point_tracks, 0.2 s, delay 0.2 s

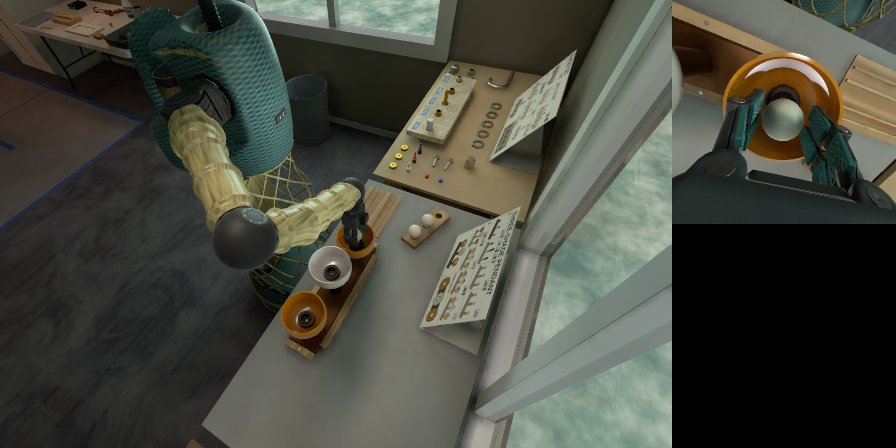R 71 38 1207, 11 60 79, 44 -74 50, 58. Base. Camera 1144, -10 -60 -80
0: (352.4, 212.8, 1.112)
1: (350.1, 241.8, 1.187)
2: (358.9, 225.5, 1.226)
base: (0.000, 0.000, 0.000)

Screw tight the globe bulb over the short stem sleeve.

0: (352.4, 212.4, 1.112)
1: (353.5, 240.2, 1.189)
2: (355.4, 226.6, 1.224)
